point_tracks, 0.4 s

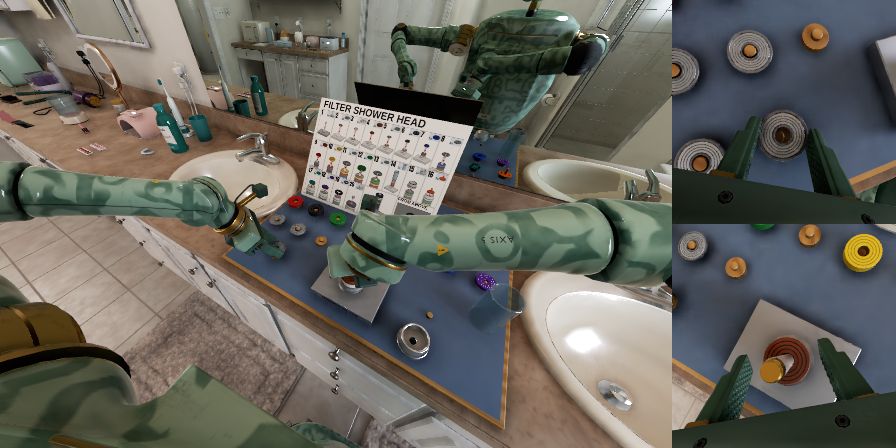R 36 85 463, -7 29 95, 99 -11 11, 64. L -154 54 568, 43 46 78, 49 61 -63, 44. Base. Camera 492, 0 -70 -71
0: (363.9, 255.6, 0.349)
1: (332.1, 267.4, 0.459)
2: (372.4, 262.1, 0.468)
10: (236.6, 222.6, 0.474)
11: (277.5, 253.6, 0.548)
12: (269.4, 236.5, 0.588)
base: (0.000, 0.000, 0.000)

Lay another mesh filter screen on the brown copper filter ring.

0: (377.3, 213.5, 0.290)
1: (337.2, 238.7, 0.400)
2: (383.2, 233.3, 0.409)
10: (248.3, 203.1, 0.414)
11: (291.0, 244.2, 0.481)
12: (285.4, 225.1, 0.522)
